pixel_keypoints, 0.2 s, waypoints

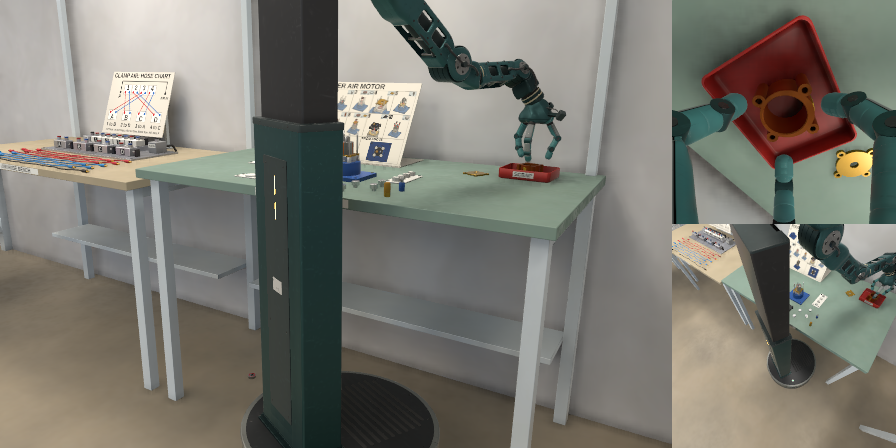R 581 -206 1688, 0 96 26, -100 -2 6, 72, tips 0 -44 152, 39 22 153, -38 22 152. Base. Camera 1166, 0 -96 -26

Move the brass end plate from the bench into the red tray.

R699323497712385497678384497t500500500i500500500m500499500 B500500500
